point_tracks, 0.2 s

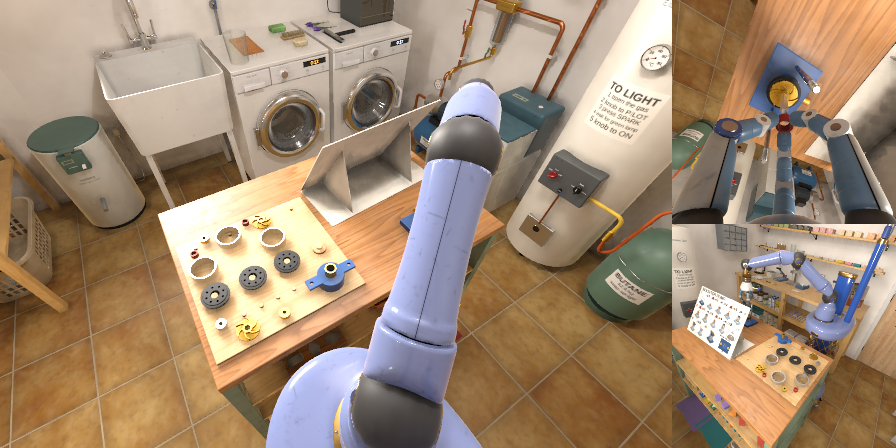R 286 -101 875, -2 66 75, -52 -65 56, 16, tips 0 -15 146, 14 8 147, -14 8 146. Base. Head -29 49. Camera 754, 0 -66 -75
0: (455.4, 148.0, 0.784)
1: (446.9, 189.3, 0.865)
2: (437.6, 181.4, 0.885)
3: (0.000, -0.015, 0.146)
4: (0.014, 0.008, 0.147)
5: (-0.014, 0.008, 0.146)
base: (0.000, 0.000, 0.000)
head: (-0.499, 0.849)

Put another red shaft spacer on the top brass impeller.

0: (453.7, 153.0, 0.795)
1: (443.6, 191.6, 0.880)
2: (438.2, 186.9, 0.891)
3: (0.000, -0.010, 0.144)
4: (0.005, 0.003, 0.142)
5: (-0.007, 0.005, 0.143)
